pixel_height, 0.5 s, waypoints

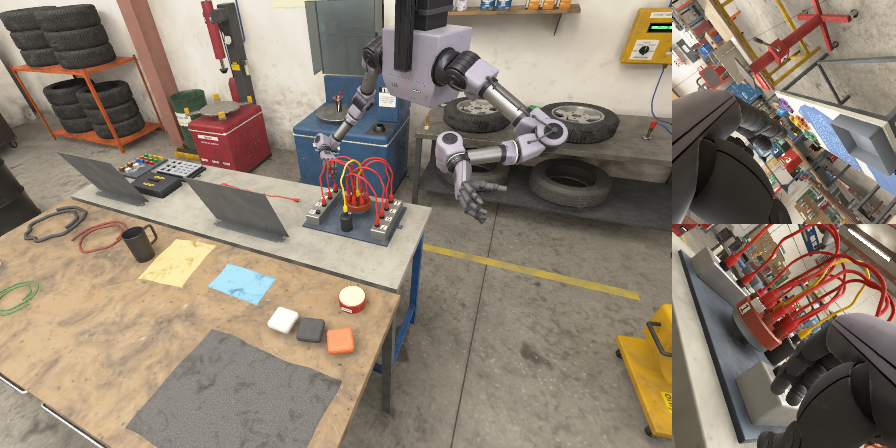R -98 940 1632, -7 82 -57, 42 -50 -76, 31, tips 15 24 124, 23 70 126, 5 69 125, -11 40 66, -27 38 59. L 380 574 788, 75 18 -64, 66 -30 69, 96, tips 15 12 123, 26 -105 124, 5 -106 125, -16 -106 122, -40 -102 103. Base. Camera 1019, -5 61 79, 100 8 0

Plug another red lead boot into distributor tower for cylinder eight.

R310181071527551470501t500500500i500500500m500500500r500500500l500500499 L491202446 B500500500
